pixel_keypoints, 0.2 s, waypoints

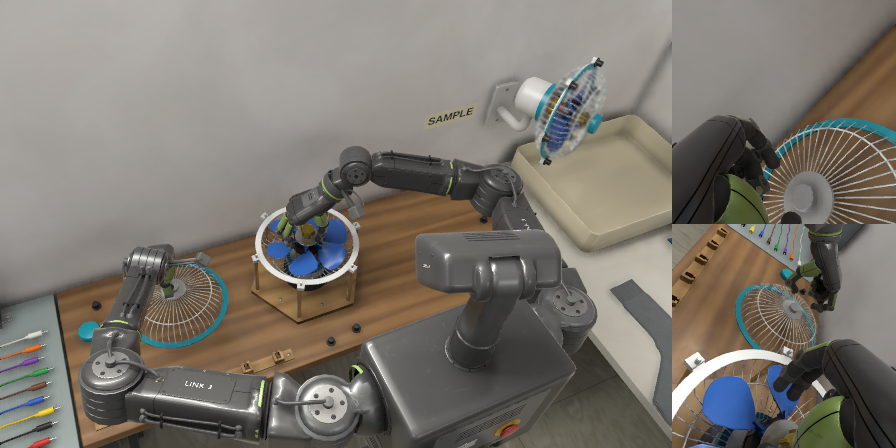R -69 34 1341, -6 65 76, -98 12 -18, 46, tips 15 16 124, 24 77 125, 6 78 125, -10 40 66, -21 39 59. L -373 126 1357, -6 65 75, 20 75 -63, 25, tips 16 -19 107, 16 -75 108, 6 -43 74, -10 -40 66, -21 -39 59. Base. Camera 1222, 6 -65 -76

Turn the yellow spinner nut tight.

R471456513482509511457513513t500504500i500496500m500497500l500500500 L326533500335596498334568502t500500500i500500500m500500500r500500501l500500501 B500500500
